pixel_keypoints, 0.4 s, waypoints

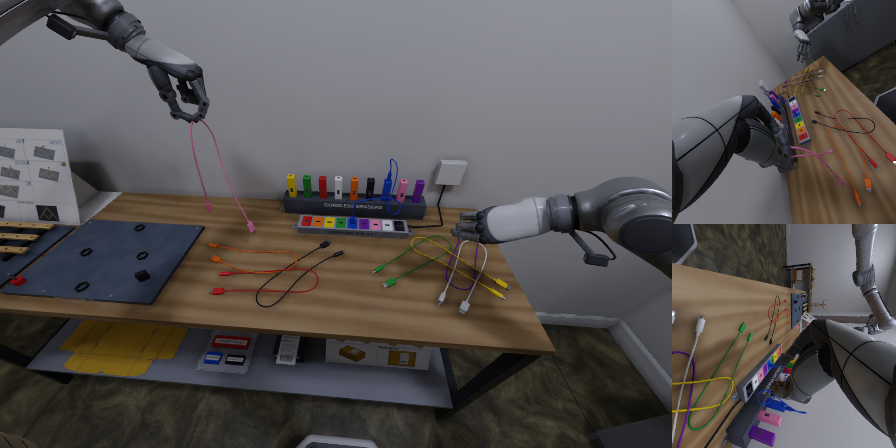R 285 12 538, -20 1 98, -96 18 -20, 15, tips 15 29 134, 16 73 135, 7 47 80, -11 43 71. L -305 -223 523, 1 73 68, -100 7 -6, 0, tips 18 -44 124, 19 -56 124, 7 -48 69, -11 -46 61. Base. Head 4 42. Camera 557, 0 -74 -67

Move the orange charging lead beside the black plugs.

R677508500633504499622509501t500499500i499500500m499500500r500500499 L336284599355371589363372578t501493497i501506497m500500500r500500500 B500500500 E500500
